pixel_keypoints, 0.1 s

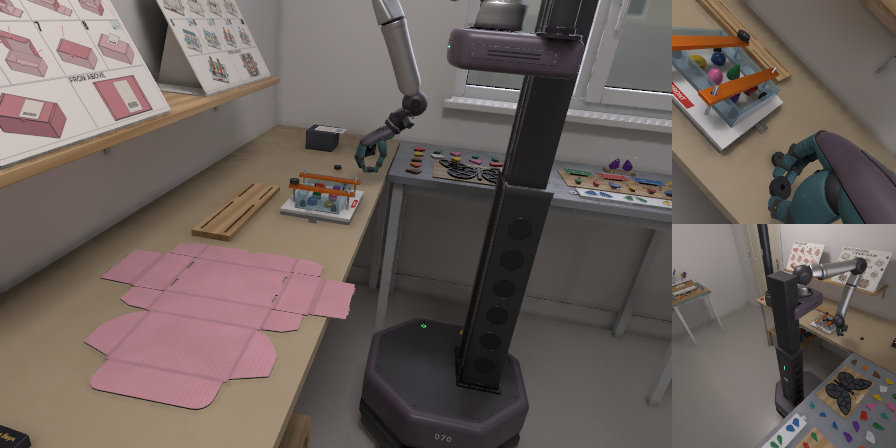R 108 -176 1473, -7 91 42, -100 -6 -3, 18, tips 15 30 124, 23 63 125, 5 64 124, -10 40 59, -21 40 54. Base. Camera 1294, 7 -91 -42

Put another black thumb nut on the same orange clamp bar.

R535348471535407474528406471t502520494i499490497m500492497r500501499l500501499 B500500500
